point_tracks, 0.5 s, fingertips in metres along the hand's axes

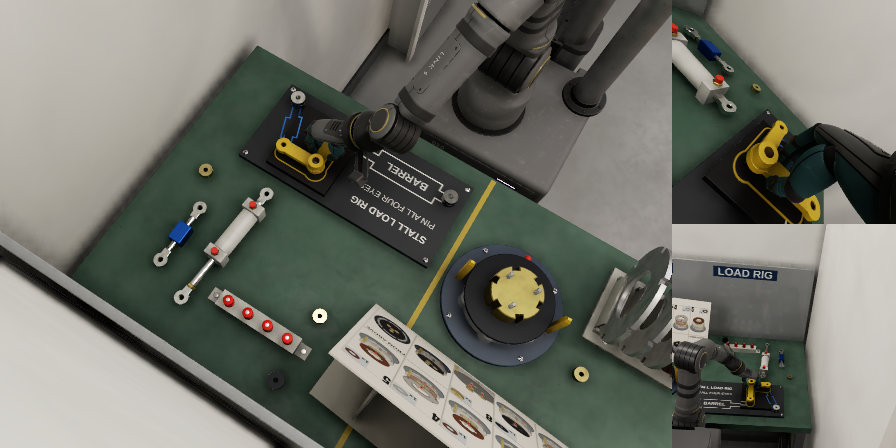R -24 -131 1113, -10 33 94, -84 -54 10, 17, tips 12 24 104, 18 54 105, 3 55 105. Base. Camera 1066, 4 -33 -94
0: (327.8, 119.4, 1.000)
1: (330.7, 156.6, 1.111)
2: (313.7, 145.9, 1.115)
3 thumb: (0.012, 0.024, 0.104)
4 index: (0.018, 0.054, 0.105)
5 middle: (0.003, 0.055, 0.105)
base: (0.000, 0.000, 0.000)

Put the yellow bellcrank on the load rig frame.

0: (327.6, 123.6, 1.013)
1: (327.0, 157.8, 1.125)
2: (316.9, 151.4, 1.127)
3 thumb: (0.015, 0.047, 0.095)
4 index: (0.017, 0.037, 0.100)
5 middle: (0.003, 0.047, 0.102)
